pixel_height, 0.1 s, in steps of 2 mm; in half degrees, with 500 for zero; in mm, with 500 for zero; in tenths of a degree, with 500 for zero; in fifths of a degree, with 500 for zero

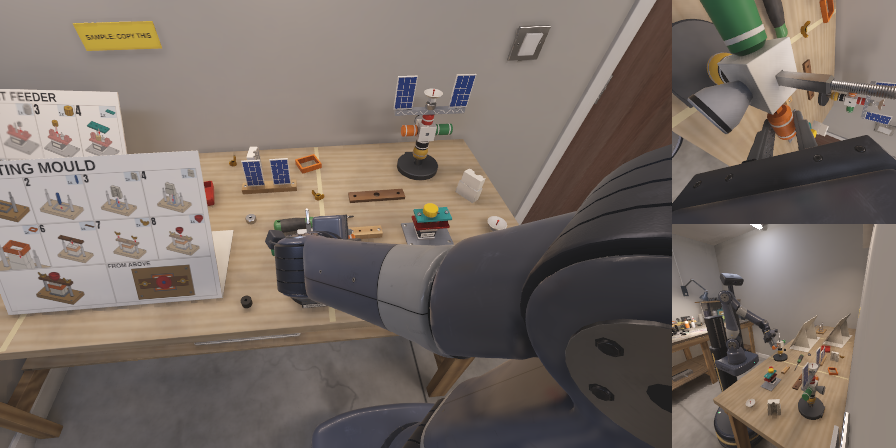R 19 479 399, 26 66 71, -6 -72 69, 29. Base. Head -5 47. Camera 1510, 0 73 68, 100 0 0

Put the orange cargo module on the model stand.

R342241515500501500471 B500500500 E500500
